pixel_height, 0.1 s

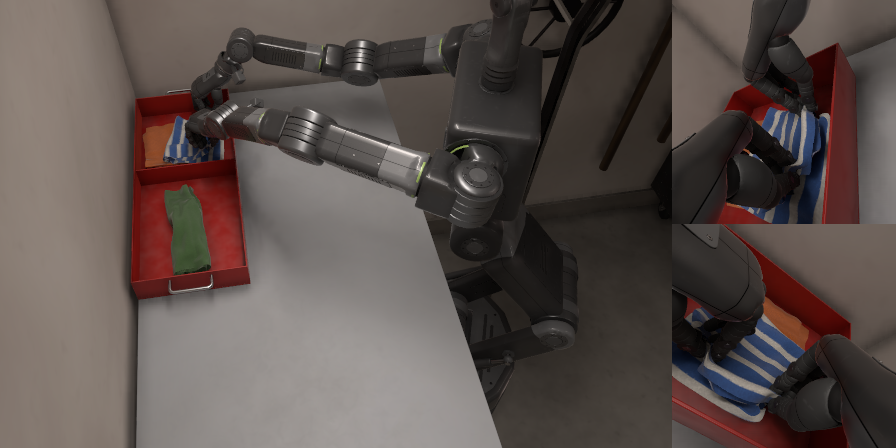R -335 1185 1300, -1 100 -7, -98 -2 -19, 0, tips 16 38 125, 23 52 126, 4 52 128, -12 47 121, -28 49 109. L -324 1186 1205, -11 99 12, 64 16 -75, 0, tips 17 -40 124, 22 -55 127, 4 -53 125, -13 -47 121, -28 -49 109. Base. Camera 1234, 0 79 62, 100 0 0

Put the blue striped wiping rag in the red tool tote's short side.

R209115048500500499500t506543475i495473486m501484491r500500500l500500500 L209141046500500499500t503461477i496528486m501511494r500500501l500499500 B500500500
